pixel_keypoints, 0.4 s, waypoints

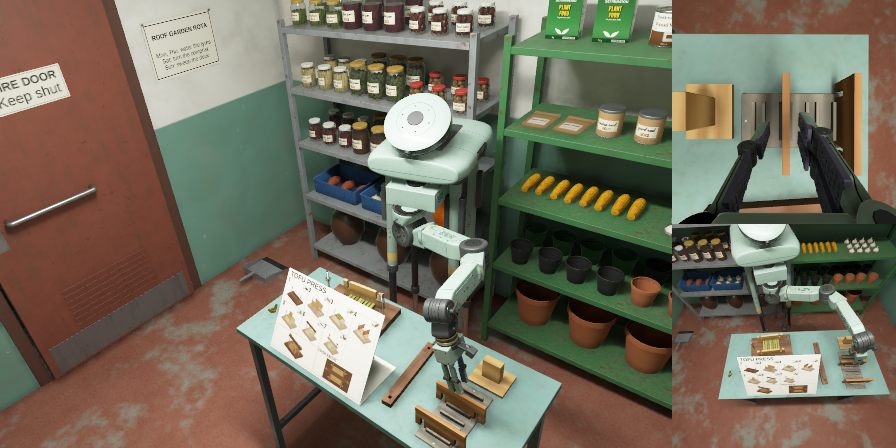R 358 457 1443, 31 89 33, -67 45 -59, 36. Base. Camera 2105, -10 -84 -53

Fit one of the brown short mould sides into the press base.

R611706521 B500500500
